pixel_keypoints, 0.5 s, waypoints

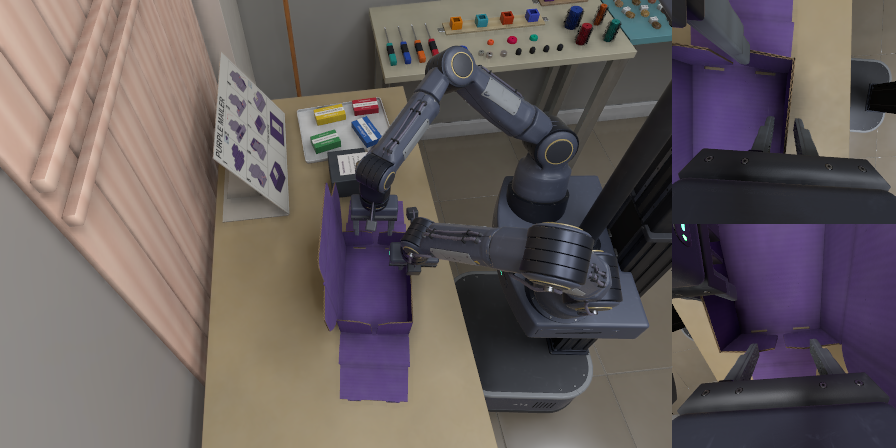R 96 15 1253, 4 57 82, -100 -1 6, 73. L 183 104 1232, 2 33 94, 100 3 -3, 28. Base. Camera 1928, -5 -57 -82

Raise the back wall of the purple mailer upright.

R536467505552509504519509504 L577539495584559495558559496 B500500500
